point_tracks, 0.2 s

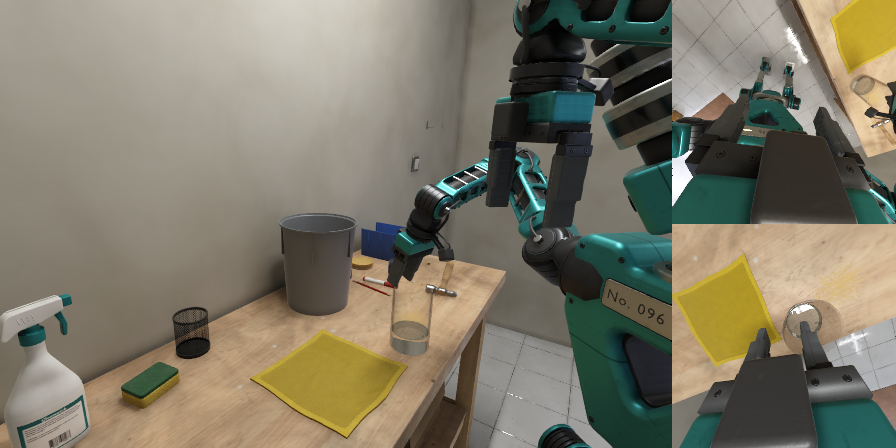R 157 128 871, -24 84 49, 76 -15 64, 45. L 222 -22 426, -2 97 25, -18 -25 95, 94. Camera 545, 2 -97 -25
0: (417.4, 234.9, 0.812)
1: (391.1, 279.3, 0.850)
2: (408.3, 272.7, 0.891)
10: (540.2, 97.2, 0.395)
11: (494.6, 195.9, 0.480)
12: (560.9, 215.8, 0.371)

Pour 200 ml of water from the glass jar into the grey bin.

0: (417.2, 237.2, 0.814)
1: (390.9, 281.3, 0.852)
2: (408.3, 274.8, 0.893)
